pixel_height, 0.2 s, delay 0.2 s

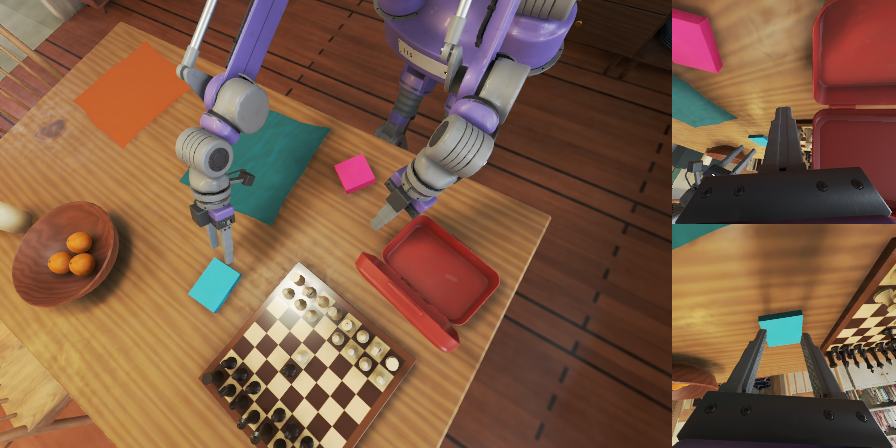R -340 636 190, -23 85 -48, 74 -17 -65, 48. L -1 618 229, -51 85 -15, 58 21 -79, 0. Camera 711, -13 93 35, 99 14 0

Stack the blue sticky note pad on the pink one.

R218262048501483522500 L376223090498502499501
